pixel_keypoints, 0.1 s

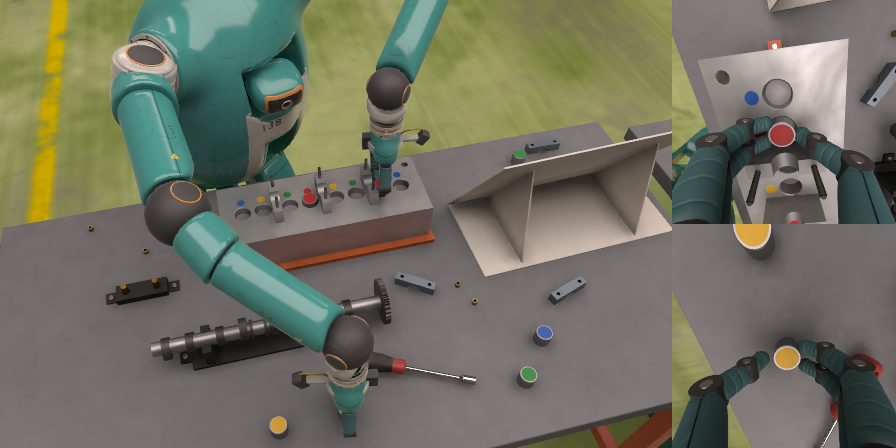R 19 307 982, 1 63 78, -6 -78 63, 31, tips 0 -25 145, 12 24 147, -12 23 147. L 92 -82 1183, 1 62 78, 6 78 -62, 23, tips 0 20 145, 12 -20 146, -12 -20 146. Base. Camera 991, -1 -62 -78

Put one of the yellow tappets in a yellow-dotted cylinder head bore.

R510728500511792503509755497t500503500i500498499m500499499 L548372500546450498543424501t500501500i500498500m500498500
